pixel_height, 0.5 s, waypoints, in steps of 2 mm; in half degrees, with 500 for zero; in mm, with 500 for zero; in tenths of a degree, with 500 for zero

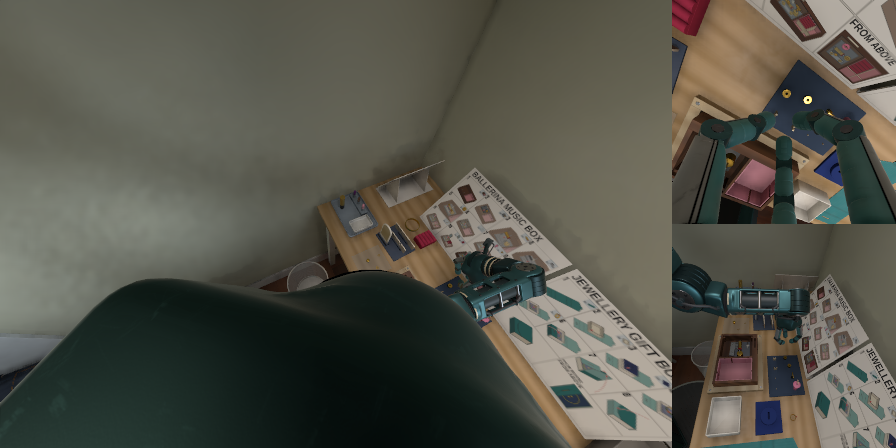R 439 766 212, 7 100 4, 51 0 -86, 22, tips 0 -19 153, 17 10 153, -16 10 152. Base. Camera 1687, 0 88 48, 100 0 0

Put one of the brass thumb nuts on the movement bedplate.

R465276459495503508501t500500500i500500499m500500499 B500500500
